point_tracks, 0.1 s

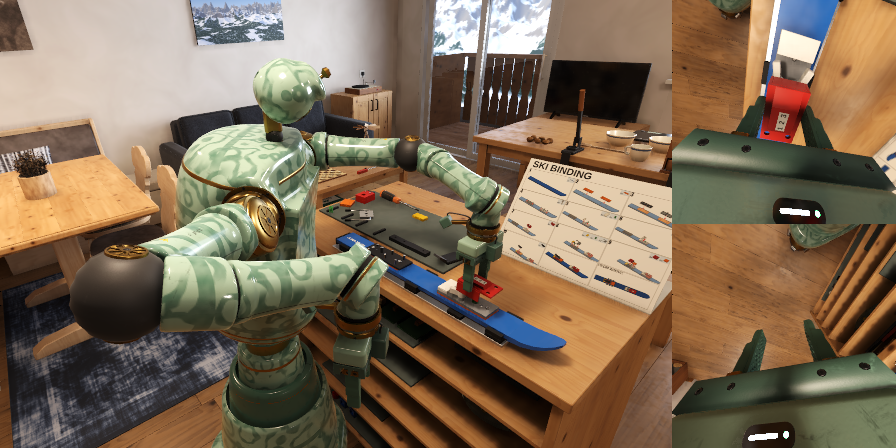R 37 259 660, 4 90 44, 29 -43 85, 54. L 326 133 952, 4 90 44, 77 -31 56, 49. Base. Camera 653, -4 -90 -44
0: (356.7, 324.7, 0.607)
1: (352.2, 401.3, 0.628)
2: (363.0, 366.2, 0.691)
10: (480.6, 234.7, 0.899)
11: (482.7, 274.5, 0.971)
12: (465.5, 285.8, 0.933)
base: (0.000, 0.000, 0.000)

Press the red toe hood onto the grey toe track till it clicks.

0: (356.9, 325.0, 0.606)
1: (352.3, 401.7, 0.628)
2: (363.1, 366.5, 0.691)
10: (479.1, 236.0, 0.899)
11: (479.9, 276.8, 0.968)
12: (465.2, 286.4, 0.935)
